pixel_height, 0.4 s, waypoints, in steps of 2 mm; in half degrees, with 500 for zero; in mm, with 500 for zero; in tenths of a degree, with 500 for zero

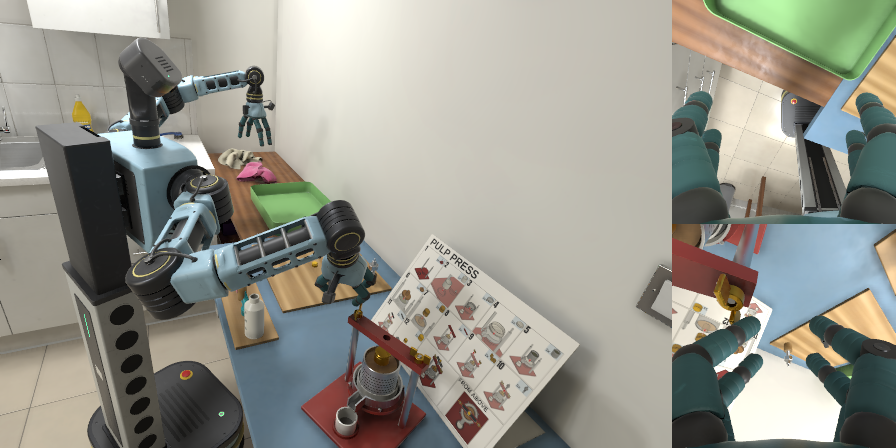R 68 478 651, 15 89 43, -94 0 34, 38, tips 19 -26 131, 19 28 131, -19 28 131, -19 -27 131. L -274 376 1425, 0 100 0, 75 0 -66, 112, tips 19 66 131, 19 -66 131, -19 -66 131, -19 66 131. Base. Camera 1508, 4 45 89, 100 -10 0

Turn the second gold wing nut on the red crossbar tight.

R352290514500500500503t499496501i500500500m500501500r500500500 L254137566 B500500500
